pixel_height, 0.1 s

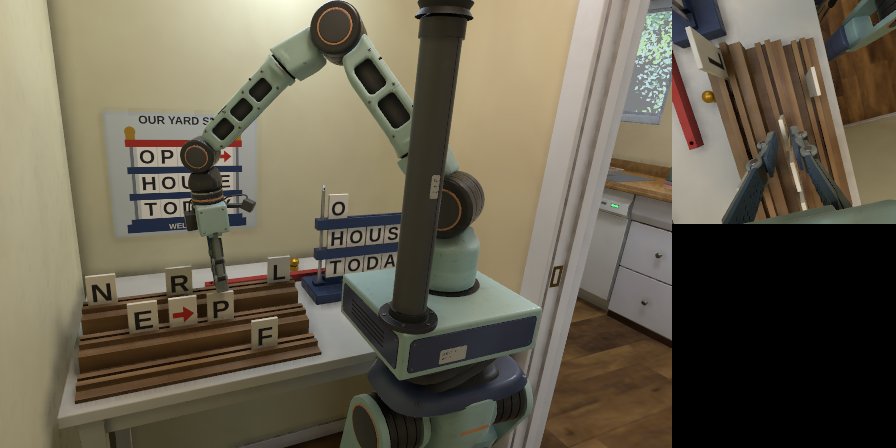R -233 418 877, 10 99 4, 40 0 -92, 24. Base. Camera 572, 2 30 95, 100 -6 0

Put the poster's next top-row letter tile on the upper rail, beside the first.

R219286136 B500500500
